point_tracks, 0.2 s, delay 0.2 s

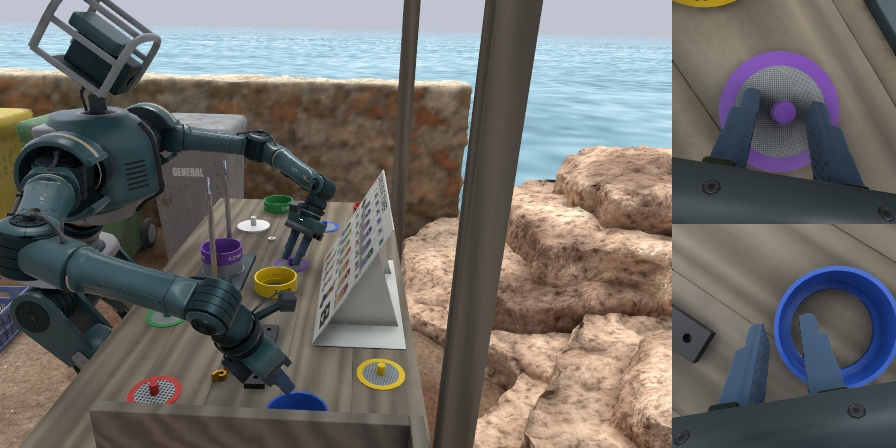R -90 254 813, 36 68 64, 68 28 -68, 24. L -121 92 1373, -39 92 0, -68 -29 67, 35. Base. Camera 613, 2 -93 -37
0: (244.2, 340.2, 0.737)
1: (271.5, 373.3, 0.828)
2: (287.8, 386.6, 0.798)
10: (308.0, 216.4, 1.373)
11: (284.6, 253.5, 1.391)
12: (297.1, 260.3, 1.354)
base: (0.000, 0.000, 0.000)

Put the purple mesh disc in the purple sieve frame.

0: (244.0, 340.3, 0.737)
1: (271.3, 373.5, 0.828)
2: (287.6, 386.8, 0.798)
10: (308.2, 216.4, 1.373)
11: (288.6, 255.6, 1.380)
12: (293.1, 258.1, 1.366)
